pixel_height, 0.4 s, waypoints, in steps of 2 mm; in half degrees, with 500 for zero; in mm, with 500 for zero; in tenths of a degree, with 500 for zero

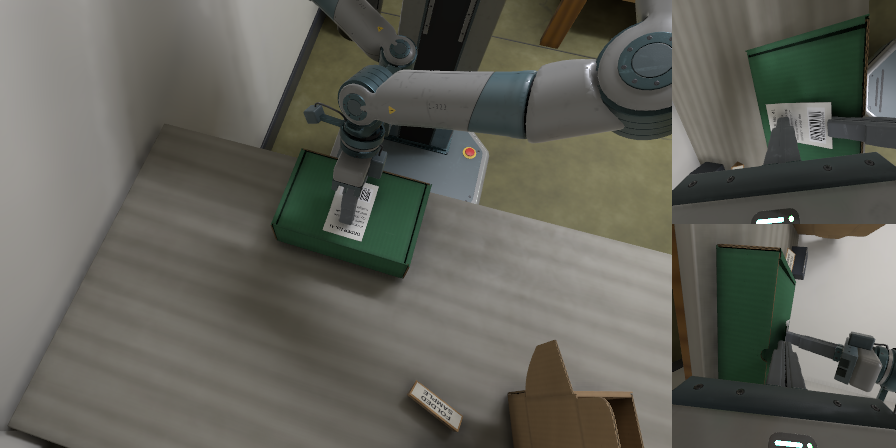R 44 785 420, -30 20 -93, -6 -98 -19, 0. L 18 787 339, -11 94 -33, 29 34 89, 0. Base. Camera 1686, 0 92 38, 100 0 0

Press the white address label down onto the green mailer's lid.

R360175453500500500514 L346217447500500500500 B500500500
